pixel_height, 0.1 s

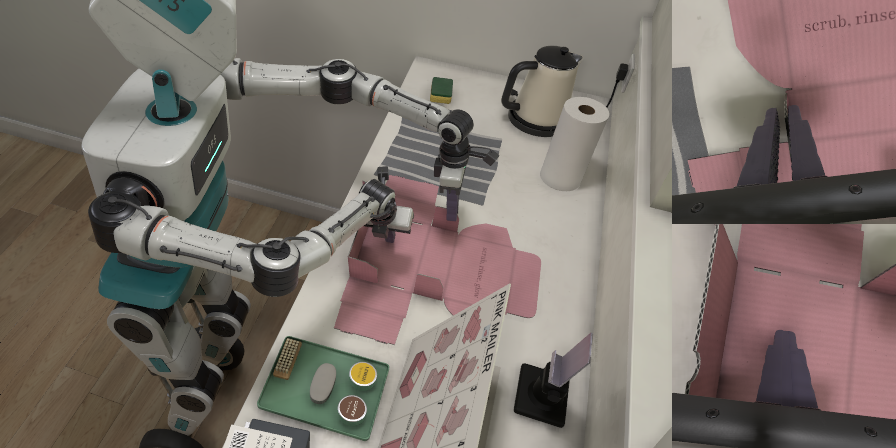R 181 1160 1080, 22 89 40, 95 -11 -29, 0. L 334 1122 1129, 14 99 -4, -28 0 -96, 11. Base. Camera 1179, 3 72 69, 100 -4 0

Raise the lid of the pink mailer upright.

R388239006499500501500 L452212056500500500498 B500500500
